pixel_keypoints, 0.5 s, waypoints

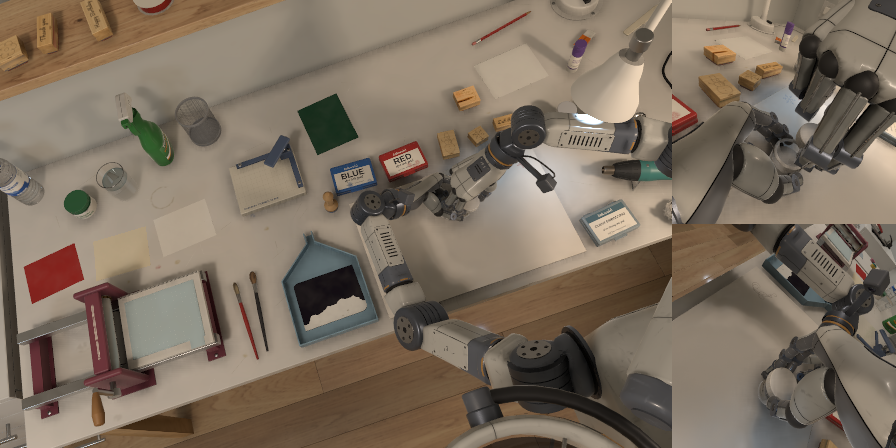R 280 -44 1166, 14 36 92, -90 43 -3, 33, tips 13 22 124, 24 69 125, 6 72 125, -10 43 56, -22 42 50. L 272 -40 1220, 85 44 30, -36 89 -29, 34, tips 16 -21 124, 24 -70 125, 6 -71 126, -10 -43 56, -22 -42 50. Camera 1171, -14 -37 -92

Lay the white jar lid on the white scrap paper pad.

R654454497657489494638492499t502513497i499494499m500493498r500500500l501498502 L560418485607458491609433489t501485497i499508498m500509498r500500500l500500500
